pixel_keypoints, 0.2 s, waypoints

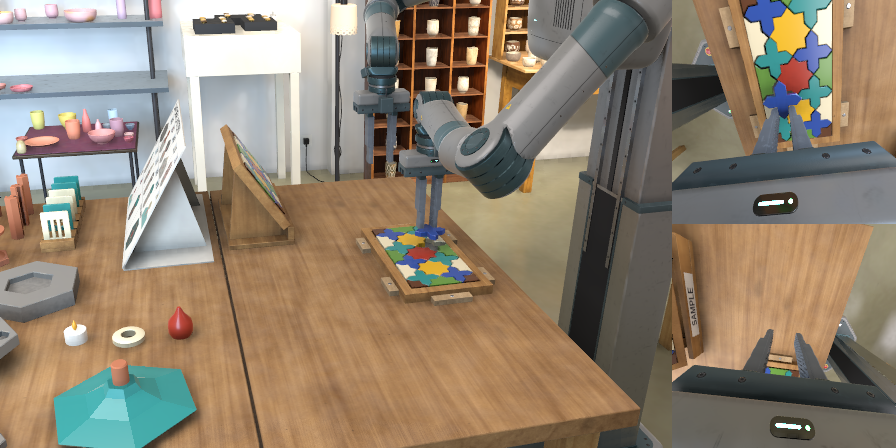R 109 -166 1743, 0 92 39, 97 -9 23, 40. L 202 -3 1565, -1 92 39, -97 8 -21, 19. Base. Camera 683, 1 -92 -40

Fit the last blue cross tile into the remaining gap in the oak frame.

R544328500531401500554398500 L593424505587500506595499503 B500500500
